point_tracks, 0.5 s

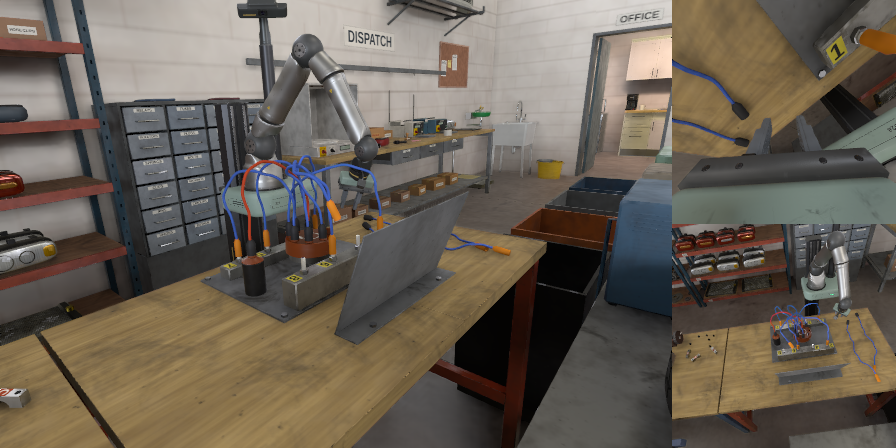R 45 -67 1377, -23 77 59, -97 -12 -22, 35. Base. Camera 444, -5 -96 -29
0: (356.8, 175.1, 1.306)
1: (355.3, 205.0, 1.383)
2: (340.2, 202.9, 1.371)
base: (0.000, 0.000, 0.000)

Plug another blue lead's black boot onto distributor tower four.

0: (374.1, 189.8, 1.314)
1: (369.6, 210.7, 1.417)
2: (355.7, 211.6, 1.396)
